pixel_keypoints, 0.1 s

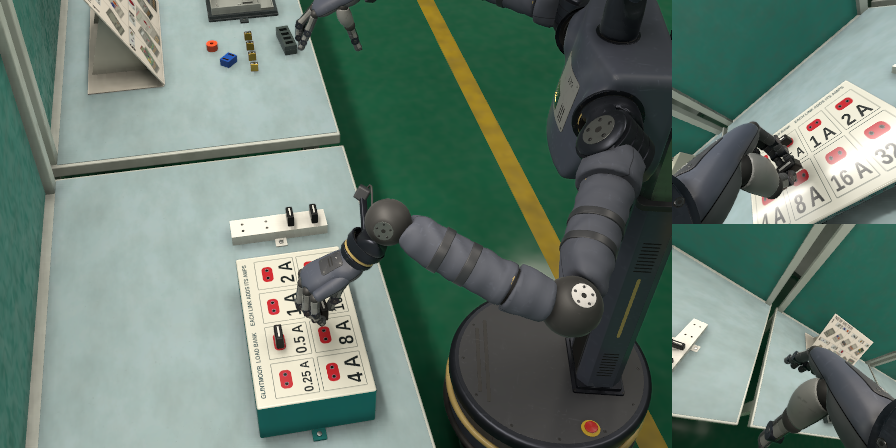R -13 -373 1784, 0 71 70, -100 -5 6, 96, tips 15 -12 123, 21 106 124, 4 106 125, -13 107 122, -28 104 102. L -24 140 1463, 0 71 70, 98 -13 13, 10, tips 16 -33 124, 21 -59 126, 4 -58 126, -13 -52 121, -28 -54 110. Camera 1279, 0 -71 -70

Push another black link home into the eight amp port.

R492155500 L486560498493630498481633499t500493498i500504499m500504498r500500500l500500500
